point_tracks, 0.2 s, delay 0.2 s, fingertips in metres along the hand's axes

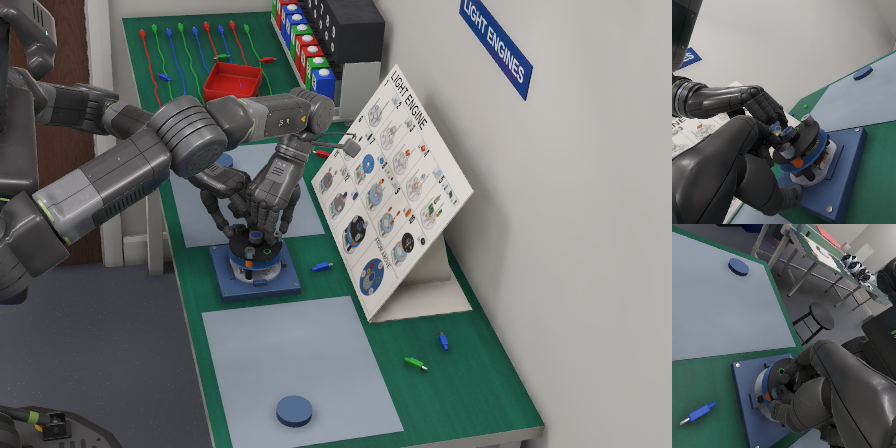R -103 16 1888, -8 79 61, -50 50 -71, 12, tips 15 28 124, 15 67 125, 6 43 74, -10 40 66, -22 39 59. L -171 11 1923, 38 87 30, -74 10 67, 29, tips 15 -16 124, 15 -77 125, 6 -44 74, -10 -40 66, -21 -39 60. Base. Camera 1246, 8 -79 -60
0: (280.0, 176.3, 1.815)
1: (281.5, 227.3, 1.899)
2: (271.7, 236.4, 1.876)
3 thumb: (0.015, 0.028, 0.124)
4 index: (0.015, 0.067, 0.125)
5 middle: (0.006, 0.043, 0.074)
6 ring: (-0.010, 0.040, 0.066)
7 little: (-0.022, 0.039, 0.059)
10: (211.7, 169.7, 1.888)
11: (230.4, 230.4, 1.940)
12: (248.9, 227.8, 1.907)
13 thumb: (0.015, -0.016, 0.124)
14 index: (0.015, -0.077, 0.125)
15 middle: (0.006, -0.044, 0.074)
16 ring: (-0.010, -0.040, 0.066)
17 little: (-0.021, -0.039, 0.060)
base: (0.000, 0.000, 0.000)

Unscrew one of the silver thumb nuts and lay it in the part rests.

0: (279.4, 176.4, 1.815)
1: (279.8, 228.4, 1.896)
2: (272.3, 235.4, 1.879)
3 thumb: (0.015, 0.034, 0.124)
4 index: (0.015, 0.063, 0.125)
5 middle: (0.006, 0.043, 0.073)
7 little: (-0.021, 0.039, 0.060)
10: (212.2, 170.9, 1.889)
11: (230.7, 231.5, 1.941)
12: (248.6, 229.2, 1.910)
13 thumb: (0.015, -0.017, 0.124)
14 index: (0.016, -0.073, 0.126)
15 middle: (0.006, -0.044, 0.075)
17 little: (-0.021, -0.040, 0.059)
